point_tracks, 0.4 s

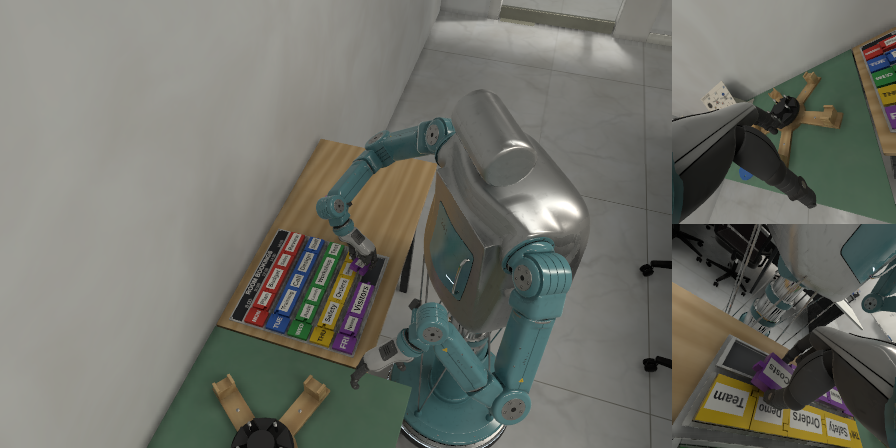R 82 118 1750, 1 67 75, 81 43 -40, 28, tips 15 17 124, 16 76 125, 6 44 64. L 101 351 1322, 2 66 75, 96 -22 18, 96, tips 15 12 123, 21 -106 124, 4 -106 125. Base. Camera 1450, -2 -66 -75
0: (362.3, 235.8, 1.661)
1: (355.0, 257.4, 1.760)
2: (367.9, 264.6, 1.741)
3: (0.015, 0.017, 0.124)
4: (0.016, 0.076, 0.125)
5: (0.006, 0.044, 0.064)
10: (380.2, 347.3, 1.232)
11: (401.2, 366.3, 1.332)
12: (354.4, 379.8, 1.311)
13: (0.015, 0.012, 0.123)
14: (0.021, -0.106, 0.124)
15: (0.004, -0.106, 0.125)
base: (0.000, 0.000, 0.000)

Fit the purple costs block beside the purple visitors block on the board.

0: (370.6, 243.5, 1.648)
1: (364.3, 267.0, 1.742)
2: (374.5, 269.8, 1.734)
3: (0.016, 0.033, 0.122)
4: (0.017, 0.061, 0.122)
5: (0.006, 0.044, 0.063)
10: (380.3, 347.5, 1.232)
11: (401.3, 366.4, 1.332)
12: (354.5, 379.9, 1.312)
